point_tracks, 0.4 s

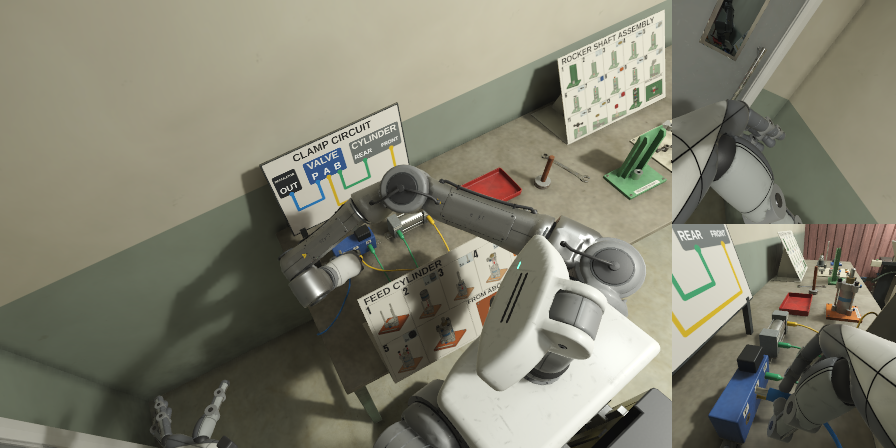R 24 104 1192, -3 4 100, 92 -40 4, 0, tips 18 39 122, 20 62 123, 7 49 68, -11 47 60. L -271 322 769, -19 -56 81, 95 -32 1, 104, tips 9 10 133, 25 -112 135, 6 -113 135, -11 -113 131. Base. Camera 1990, -17 -55 -82
0: (345.5, 261.0, 1.072)
1: (339.9, 260.1, 1.192)
2: (346.3, 257.3, 1.193)
3: (0.018, 0.039, 0.122)
4: (0.020, 0.062, 0.123)
5: (0.007, 0.049, 0.068)
6: (-0.011, 0.047, 0.060)
10: (184.3, 459.3, 0.672)
11: (222.2, 383.5, 0.770)
12: (159.7, 404.6, 0.769)
13: (0.009, 0.010, 0.133)
14: (0.025, -0.112, 0.135)
15: (0.006, -0.113, 0.135)
16: (-0.011, -0.113, 0.131)
base: (0.000, 0.000, 0.000)

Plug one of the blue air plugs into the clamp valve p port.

0: (348.0, 271.9, 1.130)
1: (345.9, 269.1, 1.250)
2: (351.6, 266.0, 1.250)
3: (0.021, 0.058, 0.114)
4: (0.023, 0.044, 0.113)
10: (184.3, 459.3, 0.672)
11: (222.3, 383.4, 0.770)
12: (159.7, 404.5, 0.769)
